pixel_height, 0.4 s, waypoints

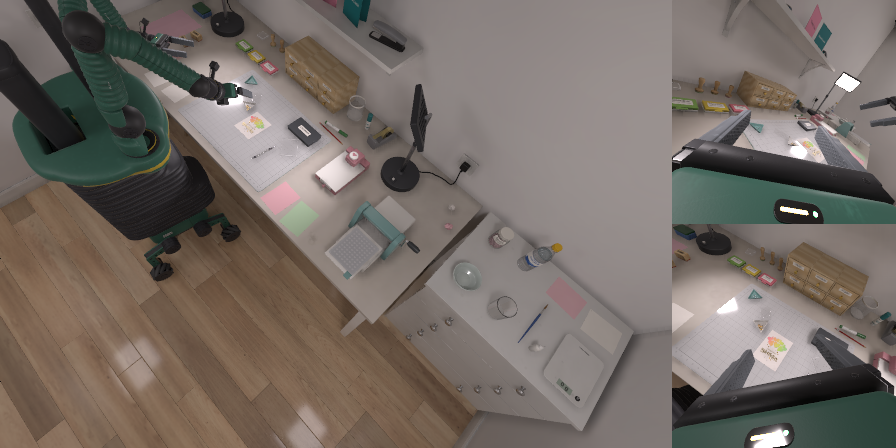R -281 1033 1035, 28 73 62, 95 -31 -6, 104. L -557 1119 1384, 100 7 -4, -2 -26 -96, 110. Base. Camera 1290, 10 90 43, 99 -12 0

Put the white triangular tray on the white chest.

R245096191508482513490 L187048170500500500500 B500500500
